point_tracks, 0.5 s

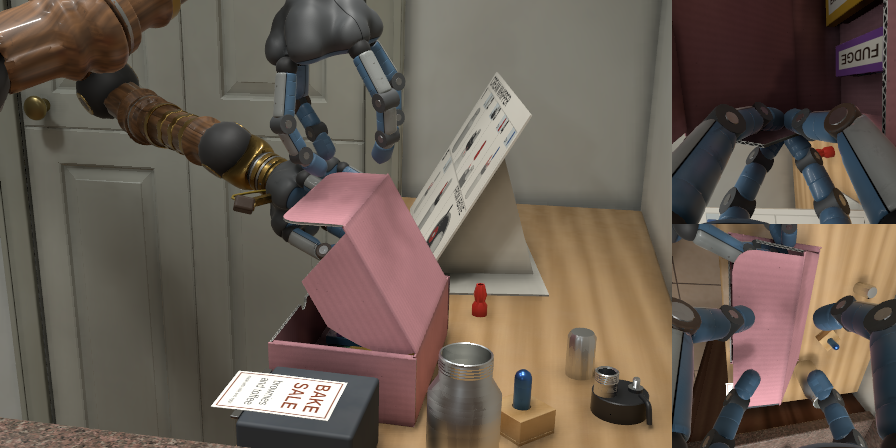R 18 -89 1036, 25 93 28, 59 8 -80, 82, tips 0 -51 179, 50 0 179, 0 50 179, -50 0 179. L 56 18 1164, 76 44 -49, -60 75 -26, 8, tips 0 13 178, 13 0 178, -2 -15 178, -15 -1 177. Base. Camera 494, 0 -95 -30
0: (324.2, 42.3, 1.002)
1: (324.6, 144.7, 1.077)
2: (378.6, 146.0, 0.995)
3: (0.000, -0.051, 0.179)
4: (0.050, 0.000, 0.179)
5: (0.000, 0.050, 0.179)
6: (-0.050, 0.000, 0.179)
10: (309.6, 197.2, 1.223)
11: (372.4, 245.2, 1.161)
12: (385.1, 228.9, 1.168)
13: (0.000, 0.013, 0.178)
14: (0.013, 0.000, 0.178)
15: (-0.002, -0.015, 0.178)
16: (-0.015, -0.001, 0.177)
base: (0.000, 0.000, 0.000)

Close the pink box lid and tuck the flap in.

0: (358.7, 43.4, 1.006)
1: (341.2, 142.6, 1.083)
2: (387.6, 156.3, 0.998)
4: (0.051, 0.000, 0.179)
10: (310.2, 197.9, 1.224)
11: (374.4, 244.0, 1.163)
12: (383.7, 232.3, 1.168)
13: (0.000, 0.008, 0.175)
14: (0.007, -0.001, 0.175)
15: (0.003, -0.007, 0.174)
16: (-0.013, 0.003, 0.176)
